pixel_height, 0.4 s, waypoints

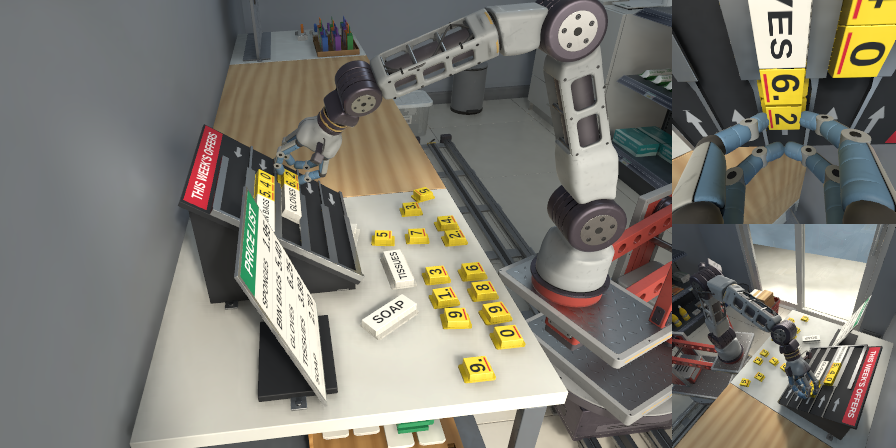R -114 493 981, -57 77 28, -82 -57 -8, 31, tips 18 -23 146, 18 24 146, -18 7 142, -18 -8 142. Base. Camera 629, -2 55 84, 100 4 0

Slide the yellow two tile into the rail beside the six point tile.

R293174135500500500485t500512496i500483495m500500499r500501499 B500500500
